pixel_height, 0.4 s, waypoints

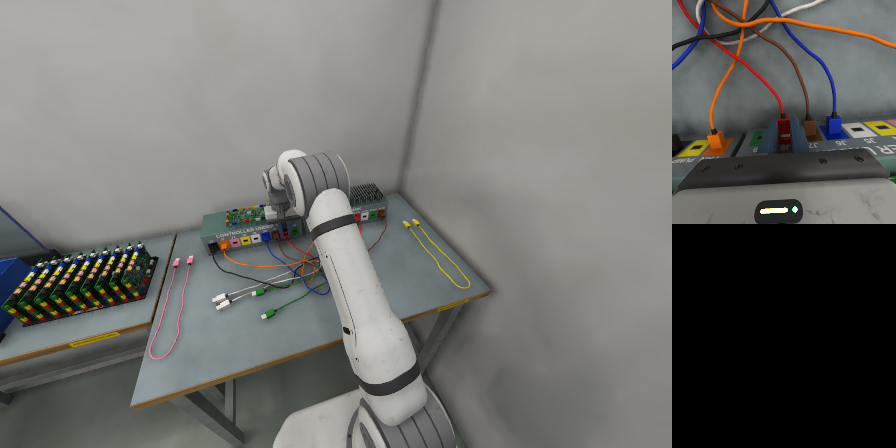R -184 593 663, 0 100 0, -96 0 -29, 17. Base. Camera 644, 0 64 77, 100 0 0

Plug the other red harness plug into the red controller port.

R285231052500500500483 B500500500
